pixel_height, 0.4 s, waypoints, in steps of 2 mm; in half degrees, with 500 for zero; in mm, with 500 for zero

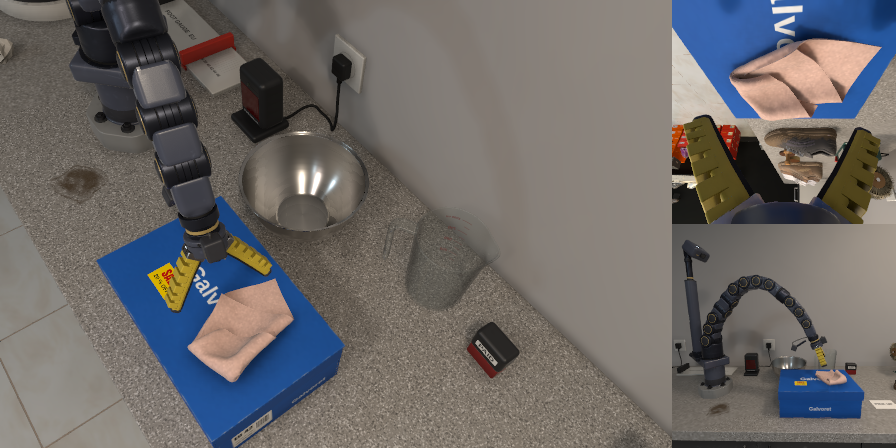R -97 622 341, 20 91 -37, 88 0 48, 82. Camera 1733, 6 81 58, 100 -8 0

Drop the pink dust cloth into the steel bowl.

R237337517500502499499
